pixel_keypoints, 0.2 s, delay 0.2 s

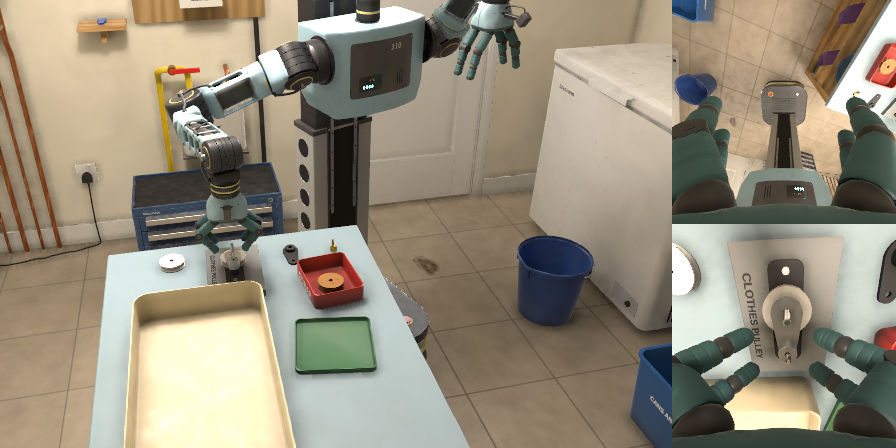R -227 51 1431, -1 86 51, 99 -8 15, 48, tips 19 -32 116, 19 32 115, -19 32 115, -19 -31 115. L 321 -335 1408, 0 86 52, -83 29 -48, 112, tips 19 66 131, 19 -66 131, -19 -66 131, -19 66 131. Base. Camera 859, 0 -86 -52

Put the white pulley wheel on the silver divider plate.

R356446509344522508379517510t500496502i500505503m500505503r500496503 L656177500627271500671255500
